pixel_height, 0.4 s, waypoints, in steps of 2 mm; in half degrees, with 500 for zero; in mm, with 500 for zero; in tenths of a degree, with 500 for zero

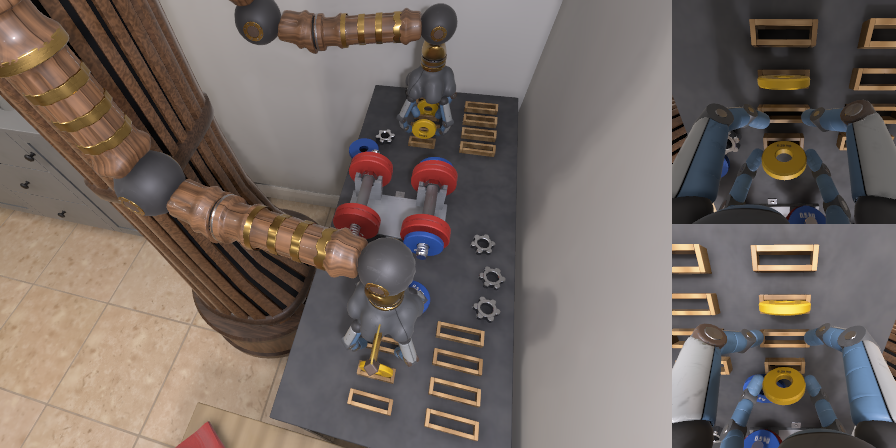R 28 764 235, 1 100 0, -50 1 87, 90, tips 0 -53 178, 52 0 179, 1 57 180, -57 -1 180. L 186 765 831, 1 100 0, 86 -1 50, 79, tips 0 47 176, 41 0 174, 6 -51 177, -52 6 177. Base. Camera 1621, -8 84 54, 100 9 0

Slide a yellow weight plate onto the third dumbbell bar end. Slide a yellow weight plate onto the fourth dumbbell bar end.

R396307446500500500485t500500500i500500500m492487497r512508496 L431120445500500500504t500507502i509500502m494502499r503494499
